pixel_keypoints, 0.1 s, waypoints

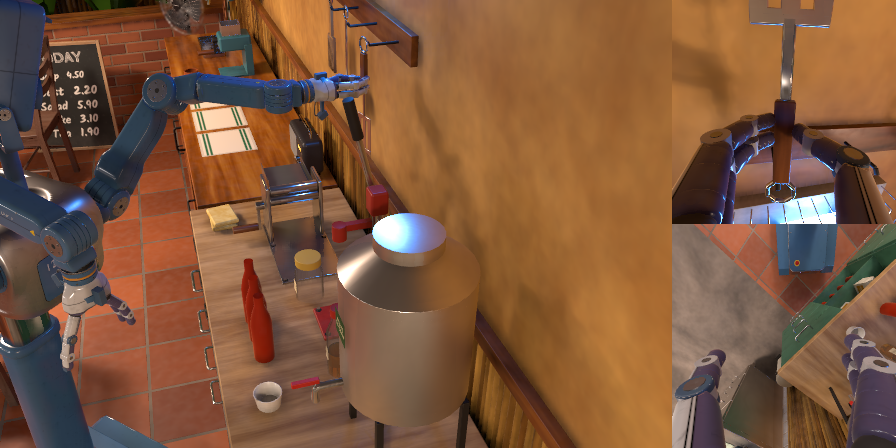R -452 219 1298, 2 84 54, 50 -47 73, 126, tips 0 -75 146, 12 74 147, -12 74 147. L 66 -375 1797, 90 -24 37, -44 -47 77, 16, tips 0 16 144, 12 -16 146, -12 -16 146. Camera 1287, -3 -85 -53

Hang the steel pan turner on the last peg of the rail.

R250595500234705500291637500 L490296503529283499533288505t500474486i500520492m500520492
